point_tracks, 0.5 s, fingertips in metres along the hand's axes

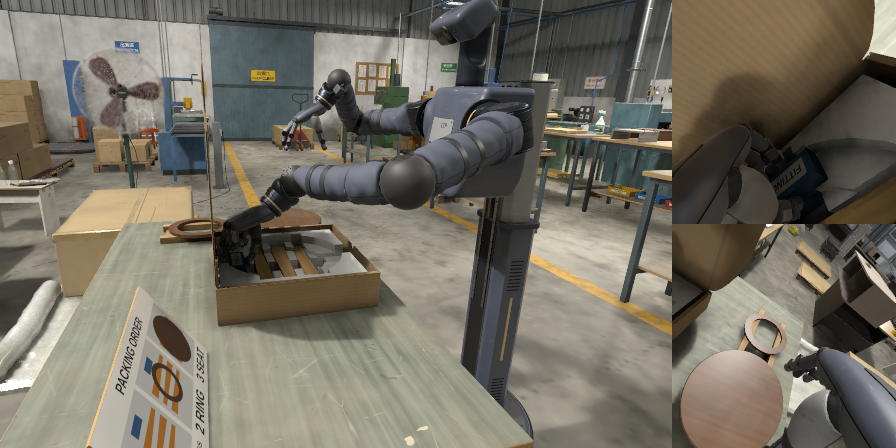R -95 -240 1307, -3 95 30, -98 3 -18, 96, tips 15 -12 123, 21 106 124, 4 106 125, -13 107 122, -28 104 102. L -223 80 950, -16 98 11, 94 12 31, 19, tips 15 -24 124, 15 -70 125, 6 -45 63, -10 -42 56, -22 -42 51. Base. Camera 428, 3 -95 -30
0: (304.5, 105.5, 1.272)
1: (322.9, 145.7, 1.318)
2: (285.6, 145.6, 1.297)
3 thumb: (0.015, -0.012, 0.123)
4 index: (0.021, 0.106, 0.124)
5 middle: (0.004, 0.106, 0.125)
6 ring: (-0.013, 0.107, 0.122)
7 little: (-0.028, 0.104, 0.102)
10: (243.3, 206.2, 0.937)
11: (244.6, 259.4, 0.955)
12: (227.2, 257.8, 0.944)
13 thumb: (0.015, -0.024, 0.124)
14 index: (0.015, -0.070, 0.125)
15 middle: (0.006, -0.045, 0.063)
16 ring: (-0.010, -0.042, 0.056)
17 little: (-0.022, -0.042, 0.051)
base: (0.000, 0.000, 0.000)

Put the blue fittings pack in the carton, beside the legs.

0: (304.6, 105.5, 1.271)
1: (322.9, 145.6, 1.317)
2: (285.7, 145.5, 1.297)
10: (243.8, 211.8, 0.940)
11: (241.7, 264.5, 0.956)
12: (231.1, 263.5, 0.949)
13 thumb: (0.016, -0.038, 0.121)
14 index: (0.017, -0.056, 0.122)
16 ring: (-0.011, -0.042, 0.057)
17 little: (-0.021, -0.041, 0.051)
